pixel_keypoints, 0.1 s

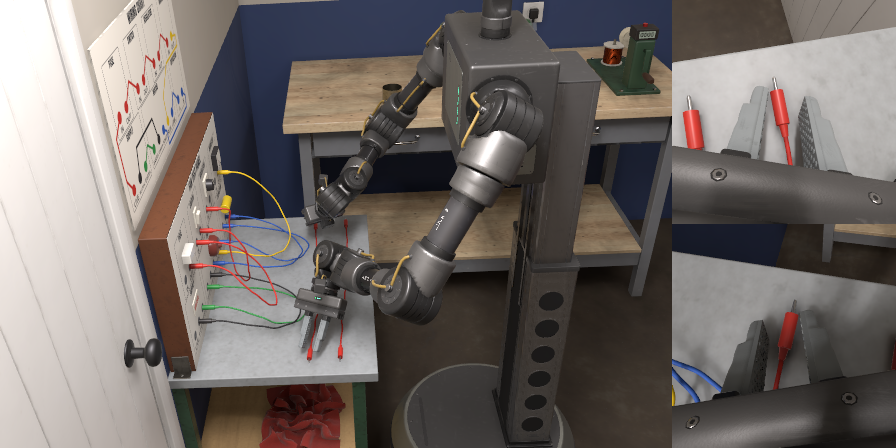R -60 -10 2042, -25 26 93, 91 -26 32, 27. L -60 279 1595, -26 96 -15, -91 -19 37, 27. Base. Camera 1128, -5 -84 -54

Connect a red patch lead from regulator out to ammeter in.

R488481502472500502485494502 L487607505464678504482686505 B500500500
